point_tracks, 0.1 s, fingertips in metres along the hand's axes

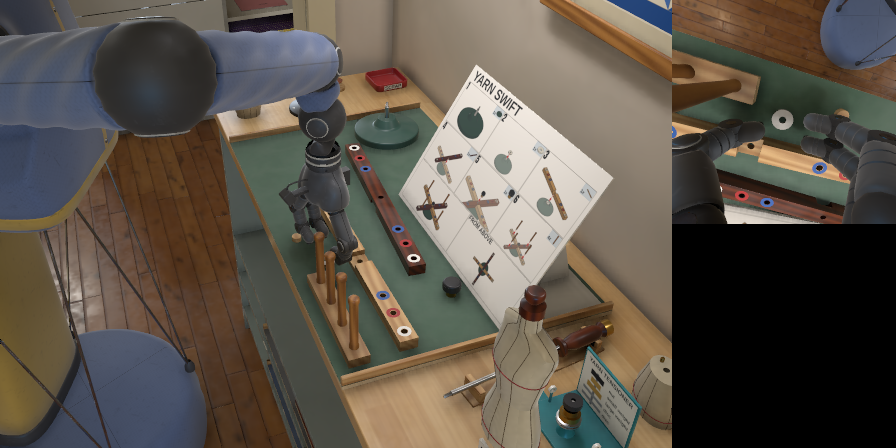R -19 42 1324, 1 80 59, -54 -50 68, 44, tips 0 -34 158, 15 32 160, -15 32 160. Camera 862, -2 -80 -60
0: (323.2, 191.3, 1.252)
1: (333.9, 255.6, 1.302)
2: (315.4, 237.3, 1.345)
3 thumb: (0.000, -0.034, 0.158)
4 index: (0.015, 0.032, 0.160)
5 middle: (-0.015, 0.032, 0.160)

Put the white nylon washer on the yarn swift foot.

0: (323.2, 194.1, 1.255)
1: (334.0, 258.1, 1.305)
2: (315.5, 239.8, 1.348)
